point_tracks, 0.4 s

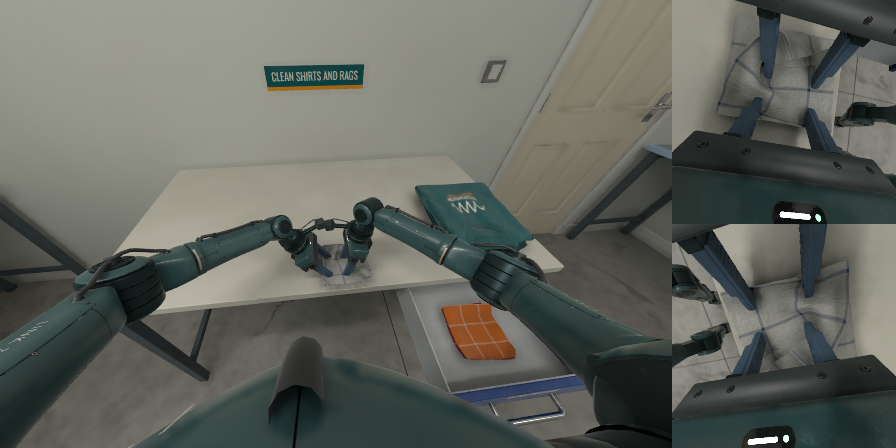R 29 121 692, -25 73 63, -12 -67 73, 55. L -26 124 691, 59 54 60, 11 68 -73, 60. Base. Head -7 43. Camera 1381, 0 -73 -68
0: (356.7, 235.1, 0.616)
1: (346.4, 272.3, 0.665)
2: (342.8, 252.9, 0.720)
10: (299.8, 244.2, 0.620)
11: (327.5, 274.1, 0.662)
12: (325.4, 253.2, 0.720)
base: (0.000, 0.000, 0.000)
head: (-0.120, 0.749)

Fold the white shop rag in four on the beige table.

0: (359.9, 234.1, 0.620)
1: (352.0, 273.0, 0.666)
2: (347.4, 250.5, 0.730)
10: (300.1, 245.1, 0.622)
11: (327.5, 275.1, 0.664)
12: (325.5, 254.3, 0.723)
